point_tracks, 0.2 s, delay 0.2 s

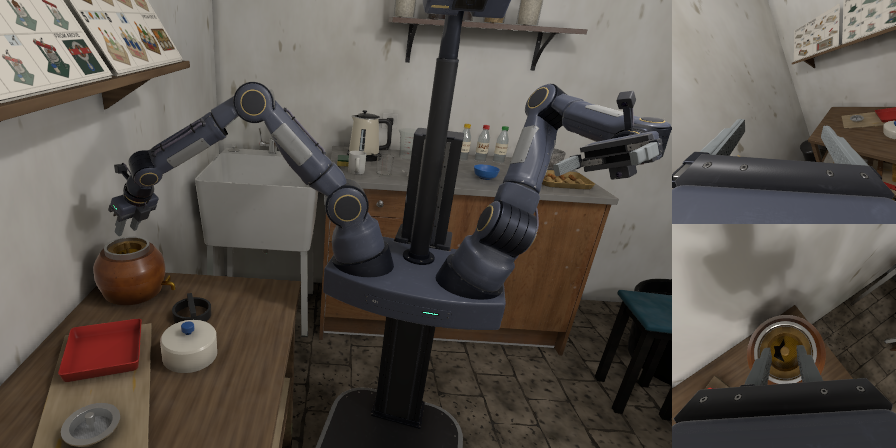R -572 11 1249, -47 66 58, 53 -31 79, 36. L 430 -100 755, -77 28 -58, -59 6 81, 110. Base. Camera 756, 6 -91 -41
0: (135.3, 196.7, 1.179)
1: (116.4, 230.5, 1.227)
2: (134.7, 223.9, 1.271)
10: (624.1, 148.6, 0.824)
11: (556.4, 168.4, 0.808)
12: (639.1, 155.5, 0.703)
base: (0.000, 0.000, 0.000)

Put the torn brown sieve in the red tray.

0: (134.9, 199.0, 1.184)
1: (115.8, 232.4, 1.231)
2: (134.0, 225.9, 1.276)
10: (624.1, 148.7, 0.824)
11: (556.5, 168.4, 0.807)
12: (639.2, 155.6, 0.703)
